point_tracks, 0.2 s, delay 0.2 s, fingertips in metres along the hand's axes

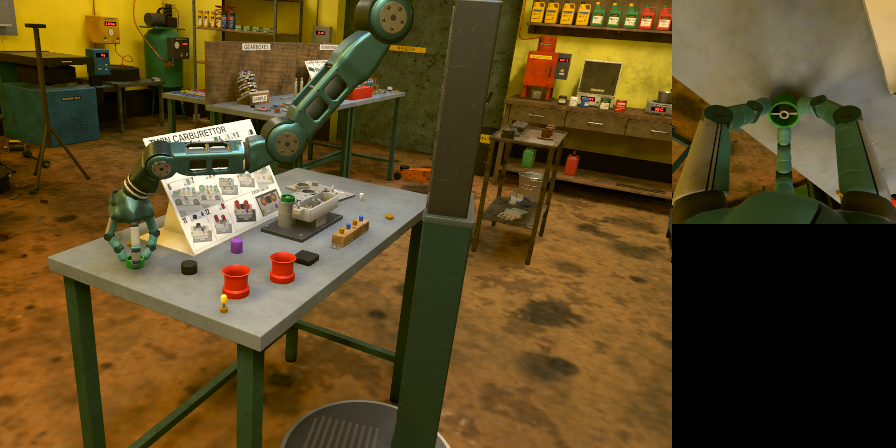R -456 73 1204, -7 93 35, 99 11 -7, 36, tips 0 -26 153, 23 13 153, -23 13 153. Base. Camera 545, 7 -94 -35
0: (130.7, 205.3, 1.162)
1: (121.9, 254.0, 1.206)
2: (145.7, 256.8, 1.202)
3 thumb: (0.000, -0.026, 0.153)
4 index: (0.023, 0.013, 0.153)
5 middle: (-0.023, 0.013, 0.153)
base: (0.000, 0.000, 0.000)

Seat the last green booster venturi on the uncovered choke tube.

0: (130.7, 174.3, 1.150)
1: (126.0, 224.6, 1.196)
2: (141.7, 227.2, 1.188)
3 thumb: (0.000, -0.015, 0.148)
4 index: (0.008, 0.005, 0.146)
5 middle: (-0.007, 0.004, 0.146)
